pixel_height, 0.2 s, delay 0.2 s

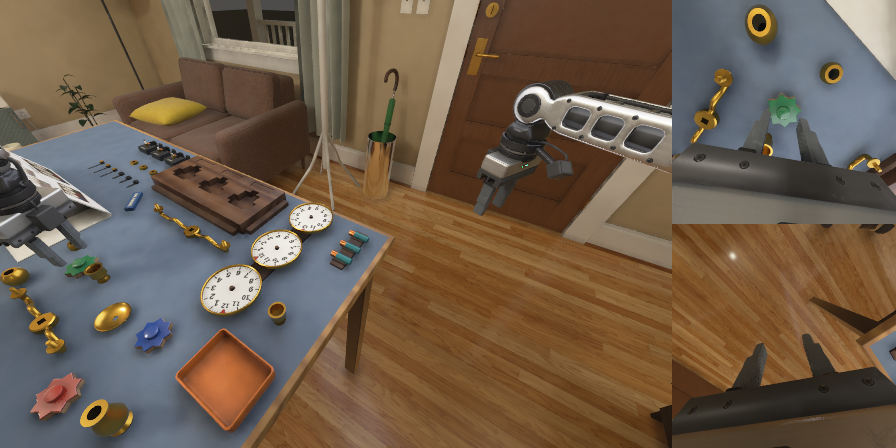R 333 343 439, 0 100 0, -88 0 -47, 50. L -543 391 347, 0 100 0, 16 0 99, 37. Base. Camera 444, 0 67 74, 100 0 0

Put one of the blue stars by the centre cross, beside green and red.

R489204102500500500500 L067251051 B500500500
